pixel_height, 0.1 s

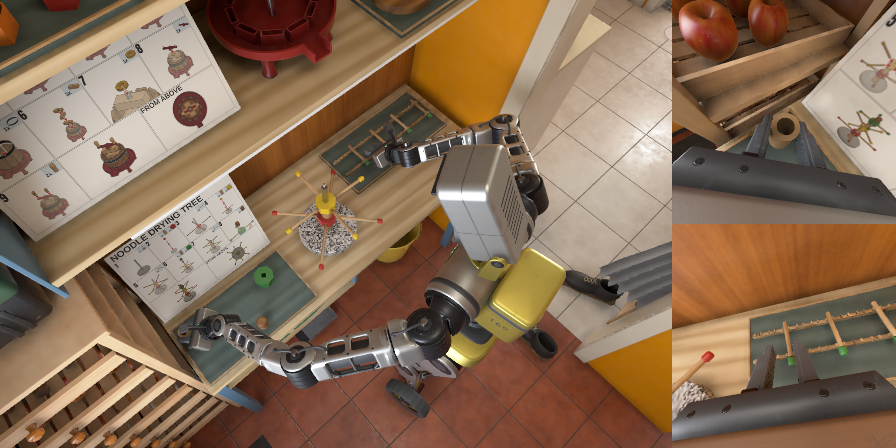R 94 1342 945, -50 64 58, 75 0 66, 26. L -479 1398 332, -77 64 6, 8 0 100, 33. Base. Camera 1471, -2 90 44, 100 2 0

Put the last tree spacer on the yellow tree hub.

R370148129 L185324113500509500490 B500500500
